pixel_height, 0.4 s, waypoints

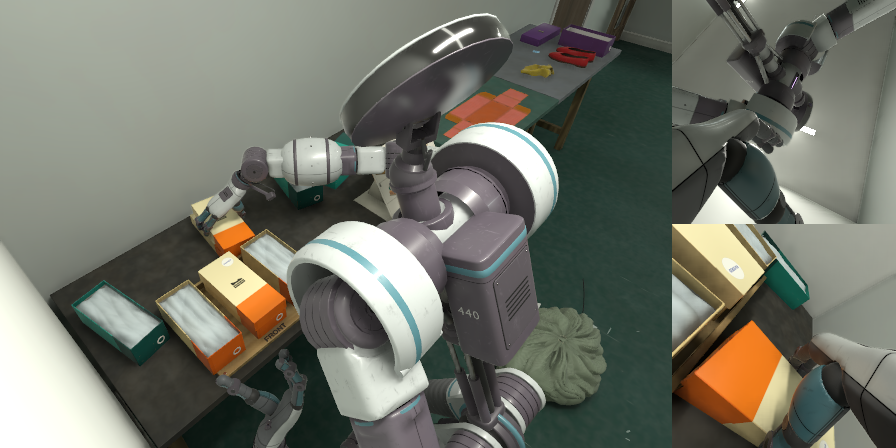R -362 1030 1072, -20 94 29, -81 1 -59, 105, tips 24 -2 155, 30 124 153, 5 124 154. L -151 795 421, -51 -82 27, -85 52 -3, 119, tips 21 14 152, 30 -130 154, 6 -130 154. Base. Camera 1100, 0 70 72, 100 0 0

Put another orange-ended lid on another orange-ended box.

R221214105500500500485t501514502i500492502m499493500 L253371305t500500500i500500500m500500500 B500500500
